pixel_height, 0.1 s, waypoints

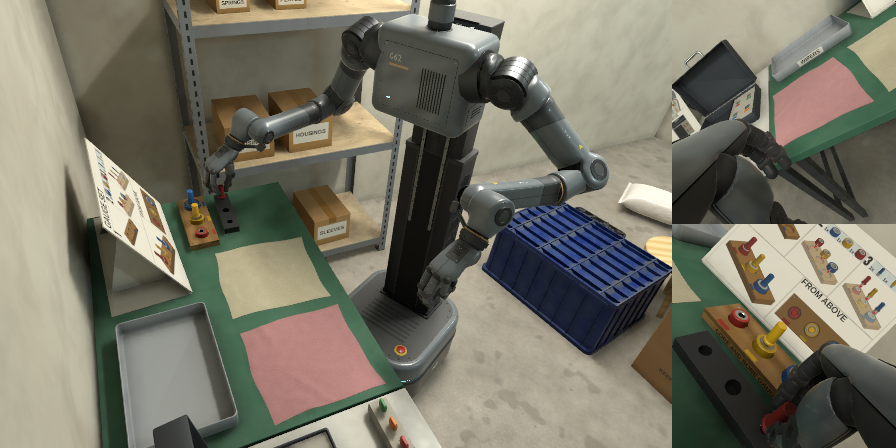R -316 857 1251, -5 100 -4, -77 -6 -63, 12, tips 17 32 124, 25 61 125, 6 59 125, -13 40 67. L 268 785 771, 0 100 -1, 78 1 63, 56, tips 17 -11 124, 27 -82 125, 6 -83 125, -13 -40 67. Base. Camera 915, 3 62 79, 100 -5 0

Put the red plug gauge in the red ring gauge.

R220188058500500500488t502516495i499492497m500495497r500500497 L436290131500499500501t500500500i500500500m500500500r500500500 B500500500
